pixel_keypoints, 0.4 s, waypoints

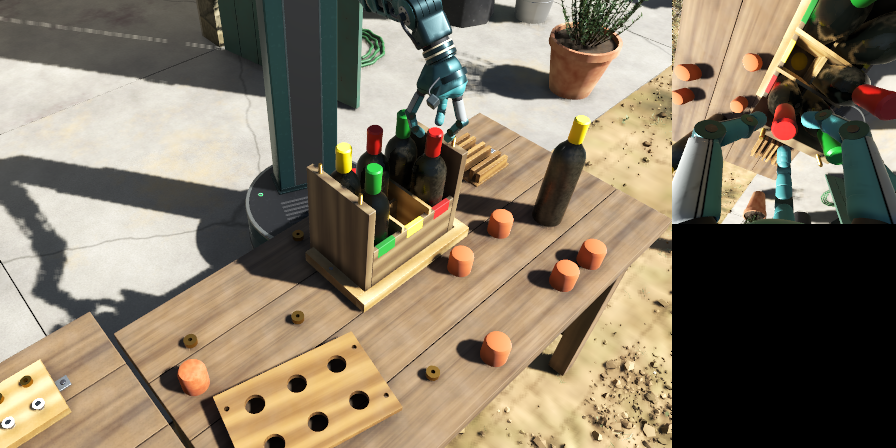R 206 -197 1184, 2 71 71, -66 -52 54, 48, tips 0 -32 152, 28 16 152, -28 16 152. Base. Camera 1037, 0 -70 -72

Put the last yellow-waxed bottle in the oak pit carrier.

R614252496618342498590319498t500500500i500500500m499501500 B500500500
